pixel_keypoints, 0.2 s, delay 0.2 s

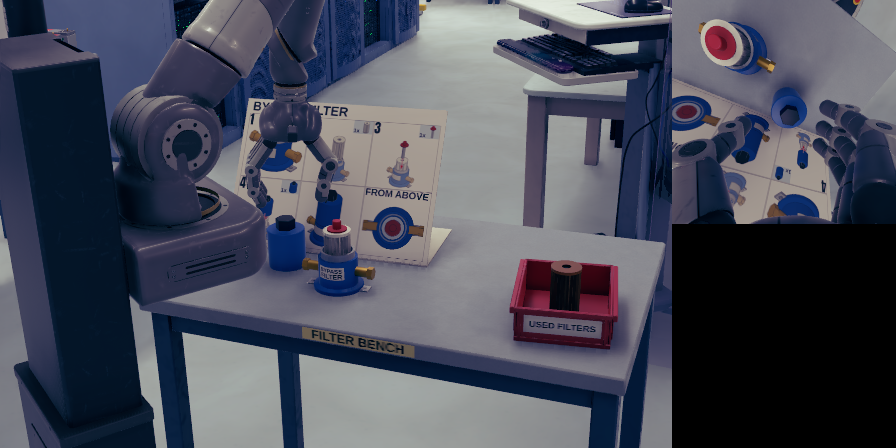R -84 -61 1815, -1 93 37, -100 0 -3, 89, tips 0 -57 176, 30 55 178, 0 55 178, -30 55 178. Base. Camera 768, -3 -93 -37

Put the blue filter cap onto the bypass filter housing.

R448367509479457512419462506t500499500i500500500m500500500r500500500 B500500500
